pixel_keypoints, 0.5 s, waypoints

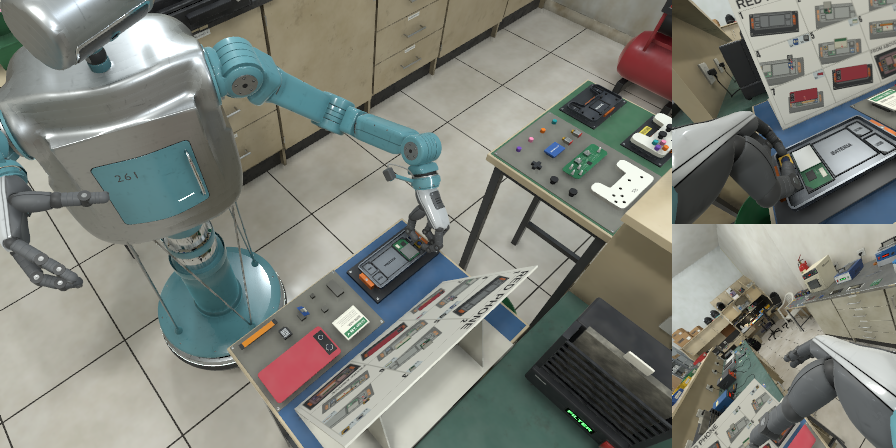R -332 16 618, 97 19 12, -13 90 -41, 96, tips 15 -12 123, 21 106 124, 4 106 125. L 191 50 1076, -28 78 57, -66 -58 48, 5, tips 18 -32 107, 18 -60 108, 6 -45 62. Base. Camera 930, -2 -59 -81

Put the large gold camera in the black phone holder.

R156491500 L602471504578529502584536505t500499499i500502499m500500500
